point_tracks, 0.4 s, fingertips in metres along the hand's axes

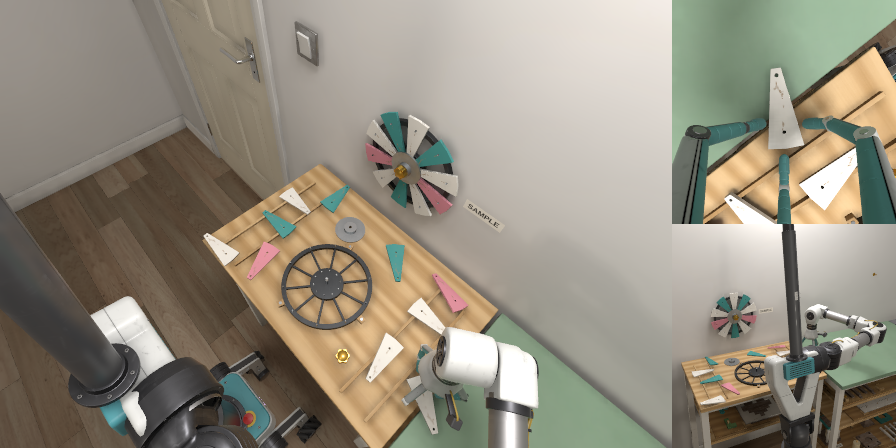R 198 371 772, -1 56 83, -90 -37 24, 58, tips 0 -35 200, 31 18 199, -31 18 200. Camera 867, 1 -56 -83
0: (435.3, 375.8, 0.673)
1: (438.7, 394.3, 0.762)
2: (405.8, 377.5, 0.781)
3 thumb: (0.000, -0.035, 0.200)
4 index: (0.031, 0.018, 0.199)
5 middle: (-0.031, 0.018, 0.200)

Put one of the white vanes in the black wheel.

0: (433.9, 377.2, 0.681)
1: (437.4, 395.3, 0.771)
2: (404.9, 378.7, 0.790)
4 index: (0.030, 0.018, 0.199)
5 middle: (-0.030, 0.018, 0.199)
